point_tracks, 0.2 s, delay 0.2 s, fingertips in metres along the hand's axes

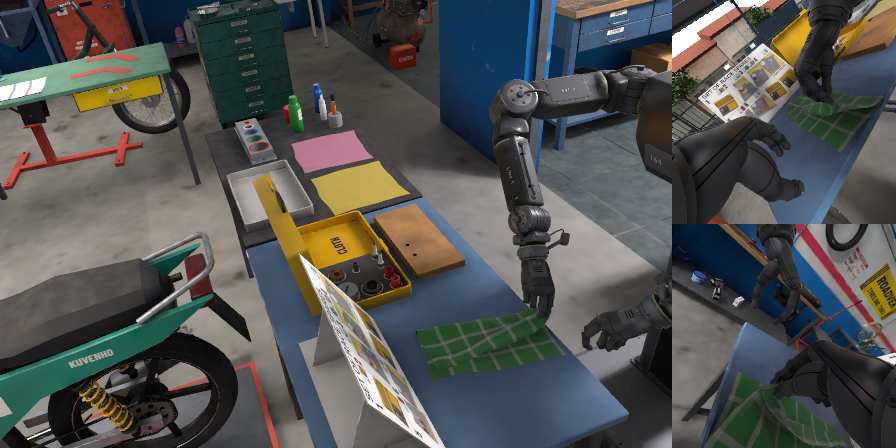R 452 192 1217, 11 90 42, -8 43 -90, 0, tips 11 36 105, 21 41 105, 5 43 107, -8 36 47, -18 35 43. L 530 239 1106, -6 77 64, 100 8 -1, 40, tips 12 -13 105, 20 -66 105, 5 -65 105, -8 -34 55, -18 -33 50. Base. Camera 993, -12 -81 -57
0: (544.3, 263.3, 1.166)
1: (540.2, 308.3, 1.226)
2: (542.5, 313.6, 1.208)
3 thumb: (0.011, 0.036, 0.105)
4 index: (0.021, 0.041, 0.105)
5 middle: (0.005, 0.043, 0.107)
6 ring: (-0.008, 0.036, 0.047)
7 little: (-0.018, 0.035, 0.043)
10: (624.8, 302.2, 1.030)
11: (616.5, 344.2, 1.106)
12: (586.2, 341.7, 1.107)
13 thumb: (0.012, -0.013, 0.105)
14 index: (0.020, -0.066, 0.105)
15 middle: (0.005, -0.065, 0.105)
16 ring: (-0.008, -0.034, 0.055)
17 little: (-0.018, -0.033, 0.050)
base: (0.000, 0.000, 0.000)

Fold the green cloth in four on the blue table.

0: (551.9, 260.7, 1.171)
1: (547.4, 305.7, 1.231)
2: (549.8, 310.9, 1.213)
3 thumb: (0.015, 0.060, 0.096)
4 index: (0.017, 0.032, 0.101)
5 middle: (0.004, 0.031, 0.100)
6 ring: (-0.009, 0.036, 0.046)
10: (624.4, 302.4, 1.030)
11: (616.2, 344.4, 1.106)
12: (585.9, 341.9, 1.107)
15 middle: (0.005, -0.066, 0.105)
17 little: (-0.017, -0.033, 0.050)
base: (0.015, -0.001, 0.000)
